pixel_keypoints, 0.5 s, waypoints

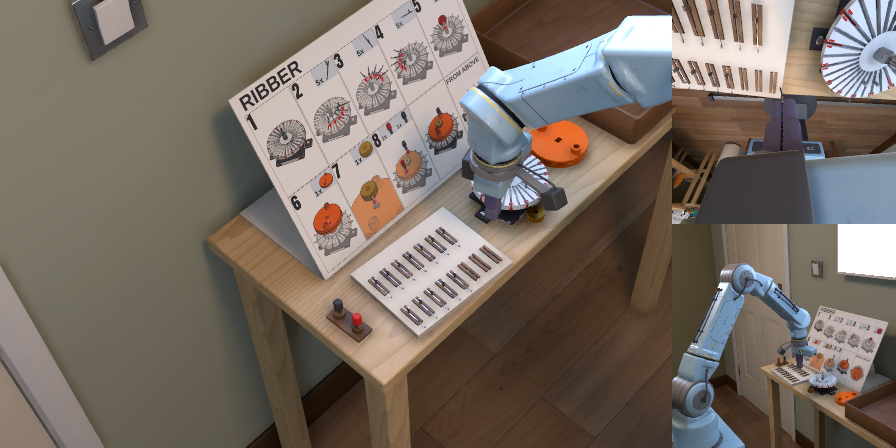R 218 -22 1349, 8 64 77, 49 -69 53, 0. Camera 1887, -8 -64 -77

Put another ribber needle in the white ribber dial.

R703315550697411547696399546
